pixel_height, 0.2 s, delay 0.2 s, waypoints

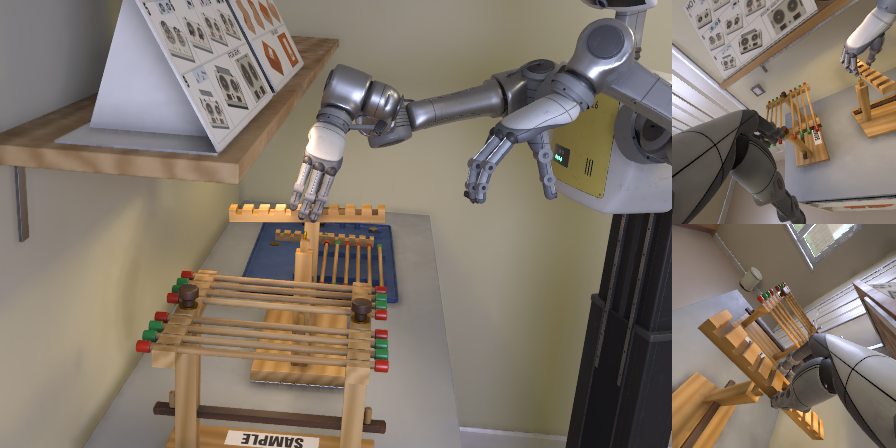R -20 415 1361, -30 95 3, -7 1 -100, 23, tips 16 34 137, 29 73 139, 8 75 141, -11 76 131. L 276 295 1110, 0 100 0, 96 0 28, 104, tips 9 10 133, 25 -112 135, 6 -113 135, -11 -113 131. Base. Camera 755, 2 31 95, 100 -6 0

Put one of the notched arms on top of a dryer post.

R306213328499500501486t506531490i497487497m499486495 L510189461500500500500 B500500500
